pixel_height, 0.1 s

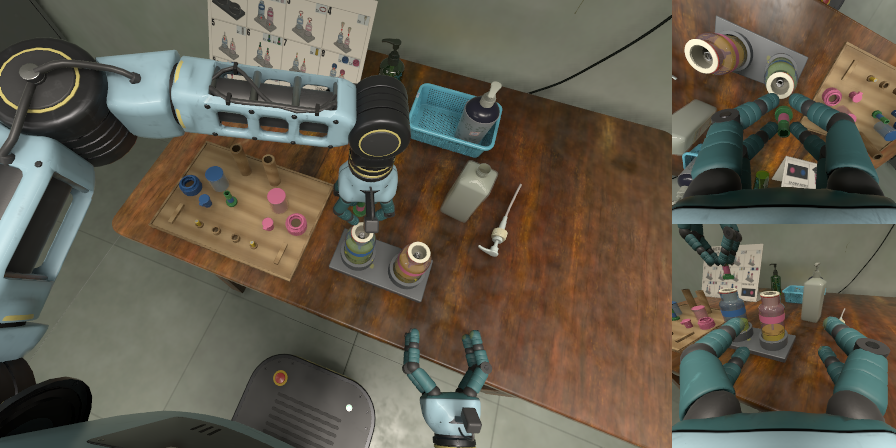R 179 579 52, 3 7 100, 100 1 -3, 81, tips 18 -49 131, 19 49 131, -19 49 131, -19 -49 131. L 47 503 255, -1 100 0, -100 -1 1, 9, tips 19 13 131, 19 -13 131, -19 -14 132, -19 14 132. Base. Camera 711, 1 91 41, 100 -1 0

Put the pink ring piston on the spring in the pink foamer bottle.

R441339131500500500500t500500500i500500500m500500500r500500500 L398213230500490499501t500500500i500500500m500503500r500498500 B500500500
